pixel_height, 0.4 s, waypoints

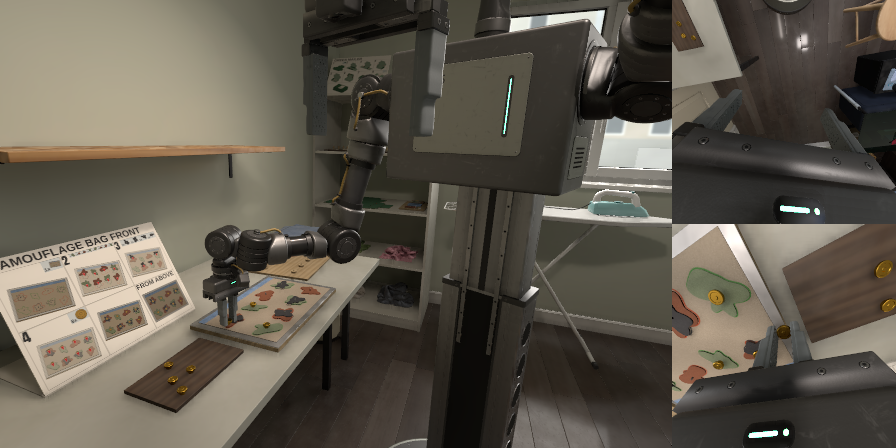R -269 458 835, -1 100 0, -54 0 -84, 19. L 23 -16 329, 0 100 0, 72 0 -70, 110. Base. Camera 524, 1 23 97, 100 -2 0

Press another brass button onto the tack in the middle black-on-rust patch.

R270304064500500500481 L362121540
